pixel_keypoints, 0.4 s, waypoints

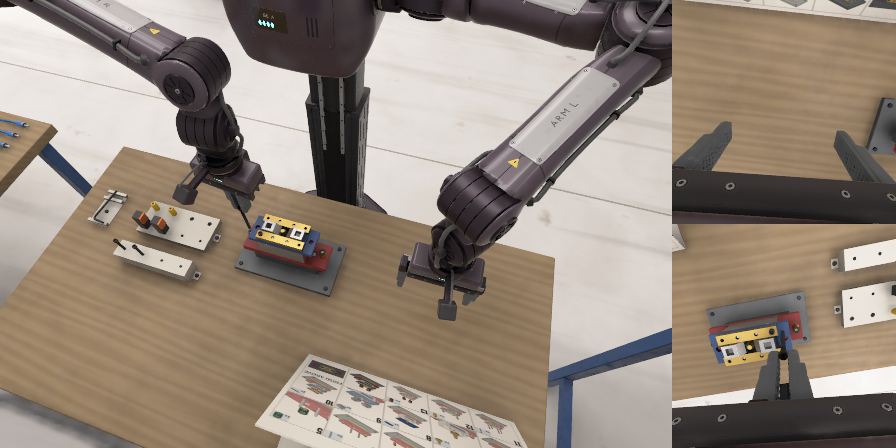R -178 -39 734, 2 49 87, -92 -34 21, 9. L 179 119 714, 3 49 87, -95 -25 17, 110. Base. Camera 857, -3 -49 -87

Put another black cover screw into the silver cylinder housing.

R456402503469464505459459501 L610555500 B500500500
